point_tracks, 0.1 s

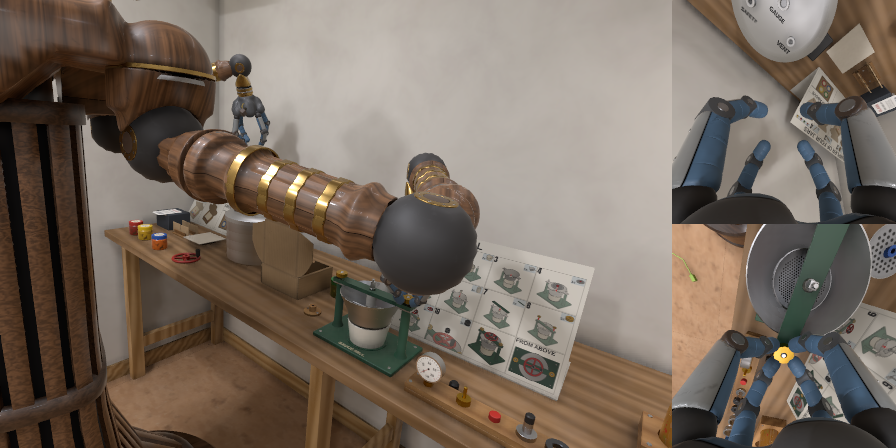R 166 165 857, -8 97 25, 91 -3 41, 24, tips 0 -22 177, 22 1 177, 0 21 177, -21 0 177. L -334 -340 1528, 6 84 54, -66 44 -61, 69, tips 0 45 179, 45 0 179, 0 -44 179, -44 0 178. Base. Camera 1304, 8 -97 -25
0: (414.8, 245.2, 0.827)
1: (399.6, 296.3, 0.848)
2: (415.7, 294.3, 0.866)
3: (0.000, -0.022, 0.177)
4: (0.022, 0.001, 0.177)
5: (0.000, 0.021, 0.177)
6: (-0.021, 0.000, 0.177)
10: (247.4, 109.6, 1.463)
11: (243.9, 142.7, 1.501)
12: (261.4, 136.0, 1.555)
13: (0.000, 0.045, 0.179)
14: (0.045, 0.000, 0.179)
15: (0.000, -0.044, 0.179)
16: (-0.044, 0.000, 0.178)
base: (0.000, 0.000, 0.000)

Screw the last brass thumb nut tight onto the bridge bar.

0: (414.9, 245.3, 0.825)
1: (401.5, 295.0, 0.854)
2: (414.2, 295.9, 0.855)
3: (0.000, -0.016, 0.173)
4: (0.008, 0.000, 0.170)
5: (0.000, 0.008, 0.170)
6: (-0.008, -0.001, 0.169)
10: (247.3, 109.7, 1.464)
11: (243.9, 142.7, 1.501)
12: (261.3, 136.1, 1.555)
13: (0.000, 0.044, 0.179)
14: (0.045, 0.000, 0.178)
15: (0.000, -0.045, 0.178)
16: (-0.044, 0.000, 0.179)
